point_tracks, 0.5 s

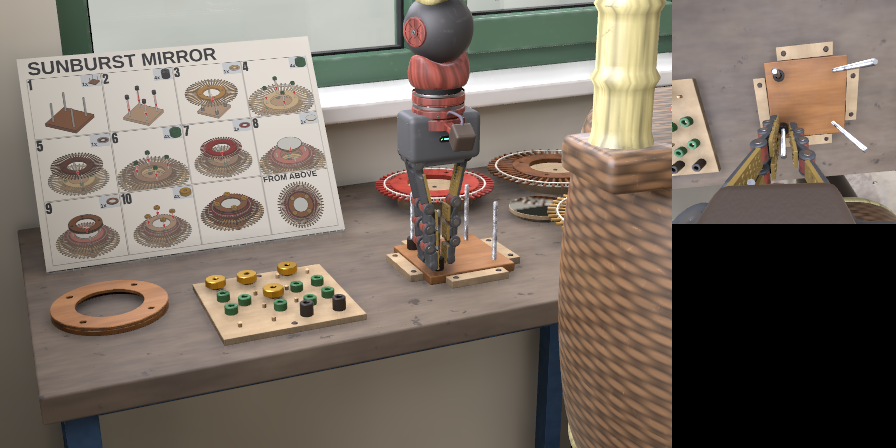R 129 32 1202, 3 94 34, 96 -13 26, 14. Camera 474, -3 -94 -33
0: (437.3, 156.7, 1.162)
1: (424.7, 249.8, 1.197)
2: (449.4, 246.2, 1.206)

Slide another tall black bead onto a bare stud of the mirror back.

0: (437.3, 157.0, 1.162)
1: (419.4, 250.9, 1.196)
2: (454.5, 245.8, 1.209)
